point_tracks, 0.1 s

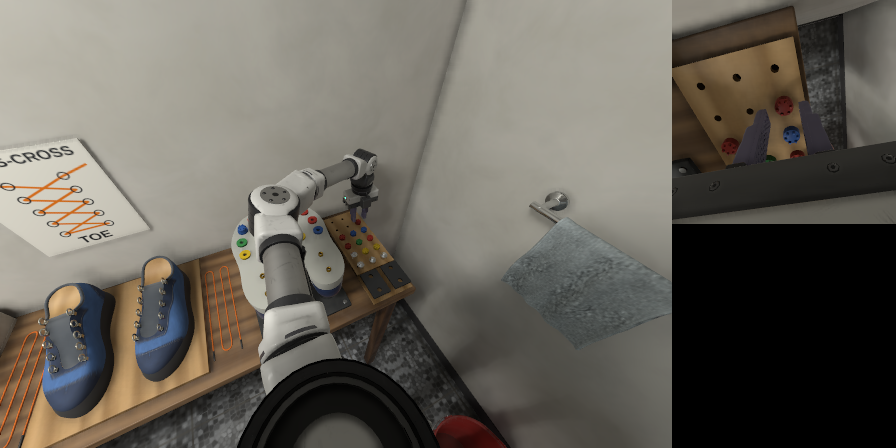R 82 -27 870, 0 69 72, 91 -30 30, 33. Base. Camera 639, 0 -70 -72
0: (360.2, 189.1, 0.784)
1: (351.1, 217.7, 0.862)
2: (363.9, 213.4, 0.878)
base: (0.000, 0.000, 0.000)

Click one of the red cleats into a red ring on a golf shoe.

0: (359.8, 192.5, 0.794)
1: (350.9, 220.5, 0.872)
2: (363.6, 216.2, 0.888)
